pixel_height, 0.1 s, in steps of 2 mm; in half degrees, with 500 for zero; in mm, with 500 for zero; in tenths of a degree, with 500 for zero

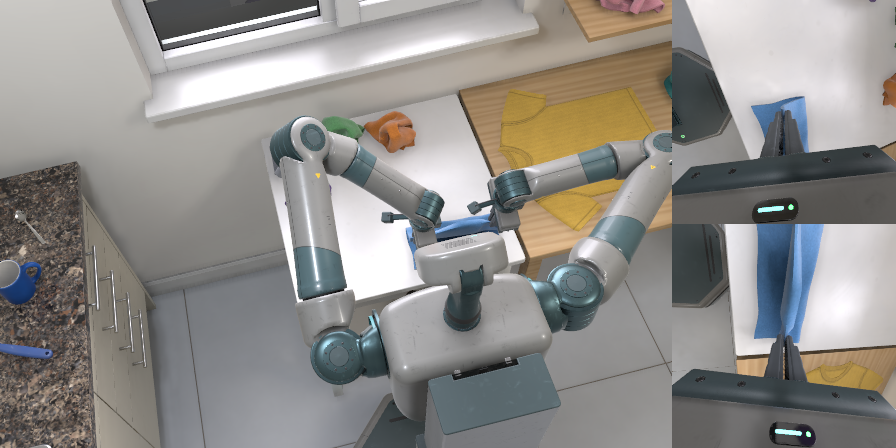R 275 1680 1021, -4 96 26, -14 -27 95, 4. L 75 1680 979, -4 96 27, -15 -27 95, 5. Base. Camera 2536, -7 85 52, 100 8 0

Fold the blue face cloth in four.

R494221427500500500501 L416238427500500500501 B500500500
